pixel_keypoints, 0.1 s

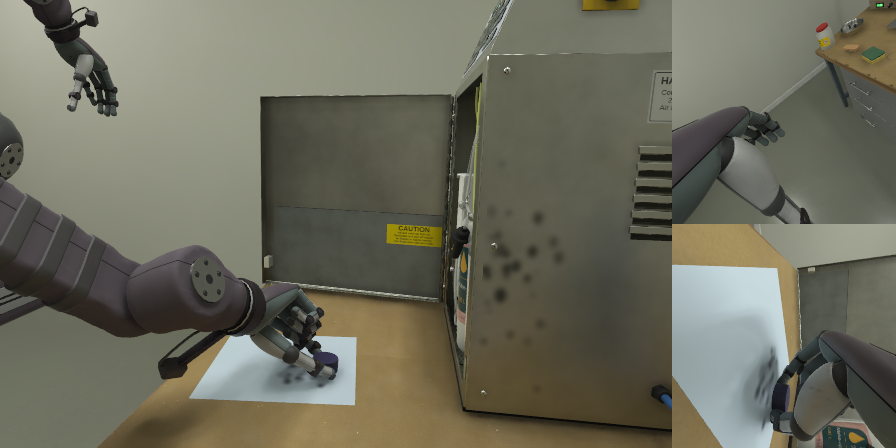R -21 190 651, 70 66 28, -10 -29 95, 15, tips 7 19 139, 14 60 141, 7 37 66, -9 37 58, -23 36 52. L -536 -255 1062, -2 98 17, -16 17 -97, 114, tips 15 24 137, 21 -109 141, 4 -109 141, -13 -110 136, -28 -111 118. Camera 309, 2 -99 -17

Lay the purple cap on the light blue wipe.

R419630501485721504483702497t500499500i500502500m500499500r500500500l500499501 L254242500237323500276329500
